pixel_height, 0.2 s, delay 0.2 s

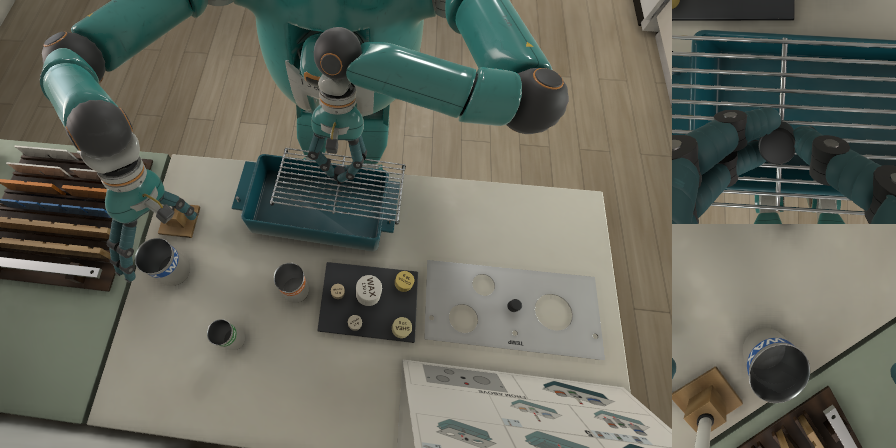R -329 650 245, -5 95 -30, -53 -28 -80, 126, tips 0 -75 146, 12 74 147, -12 74 147. L -24 692 399, -4 95 -31, -99 2 17, 9, tips 0 12 145, 12 -10 145, -12 -17 147. Base. Camera 870, -4 92 38, 100 4 0

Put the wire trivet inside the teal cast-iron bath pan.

R158240220 L311175151500501501491t500472483i500520490m500528487
